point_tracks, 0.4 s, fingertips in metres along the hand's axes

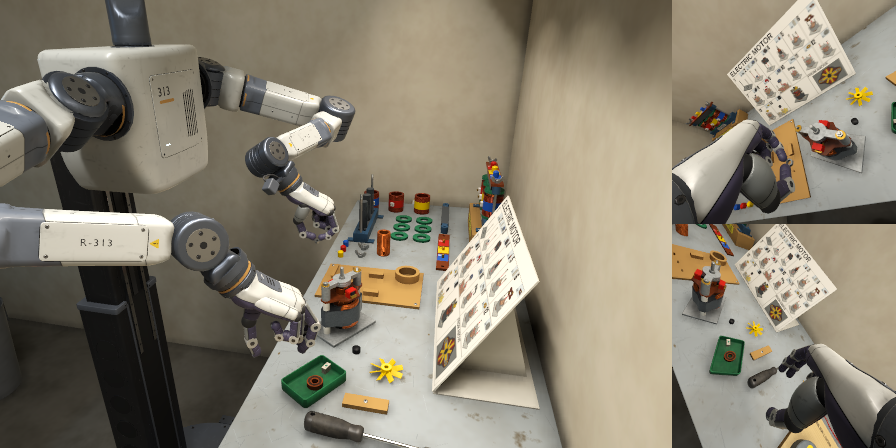R -88 187 710, -2 93 37, 96 -9 26, 54, tips 15 12 124, 24 82 126, 6 81 126, -10 40 66, -21 39 59. L -41 38 1053, 1 89 45, -100 1 1, 0, tips 18 -35 107, 19 -54 108, 6 -45 63, -10 -43 56, -22 -42 51. Base. Camera 644, -1 -92 -39
0: (275.2, 275.1, 0.665)
1: (253.6, 347.6, 0.701)
2: (301.4, 339.9, 0.720)
3 thumb: (0.015, 0.012, 0.124)
4 index: (0.024, 0.082, 0.126)
5 middle: (0.006, 0.081, 0.126)
6 ring: (-0.010, 0.040, 0.066)
7 little: (-0.021, 0.039, 0.059)
10: (315.6, 191.2, 0.998)
11: (312.9, 239.5, 1.053)
12: (321.6, 239.5, 1.053)
13 thumb: (0.018, -0.035, 0.107)
14 index: (0.019, -0.054, 0.108)
15 middle: (0.006, -0.045, 0.063)
16 ring: (-0.010, -0.043, 0.056)
17 little: (-0.022, -0.042, 0.051)
base: (0.000, 0.000, 0.000)

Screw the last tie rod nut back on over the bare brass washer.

0: (275.5, 275.1, 0.665)
1: (254.0, 347.6, 0.700)
2: (301.6, 339.9, 0.720)
3 thumb: (0.015, 0.013, 0.124)
5 middle: (0.006, 0.082, 0.126)
10: (340.3, 171.8, 0.966)
11: (335.6, 222.8, 1.020)
12: (344.5, 222.2, 1.022)
13 thumb: (0.019, -0.041, 0.103)
14 index: (0.020, -0.049, 0.105)
16 ring: (-0.010, -0.043, 0.055)
17 little: (-0.021, -0.041, 0.051)
